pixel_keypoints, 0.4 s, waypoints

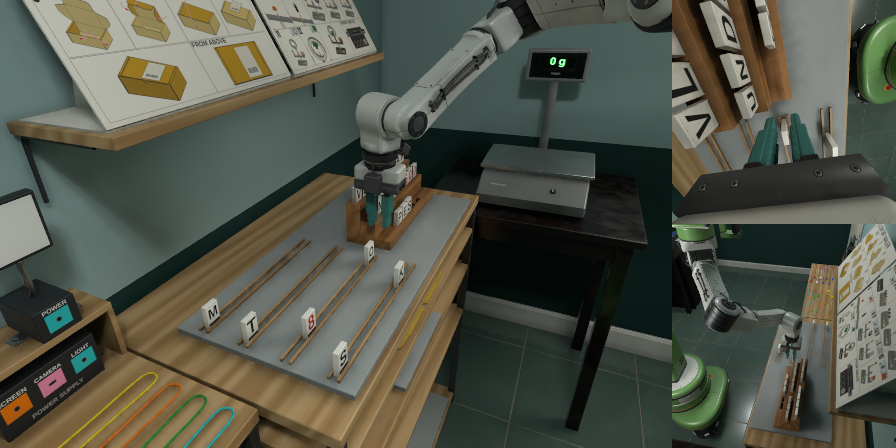R 93 -10 936, 4 89 46, 89 18 -43, 21. Base. Camera 520, -4 -89 -46

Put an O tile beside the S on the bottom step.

R532434473523511475540517474 B500500500
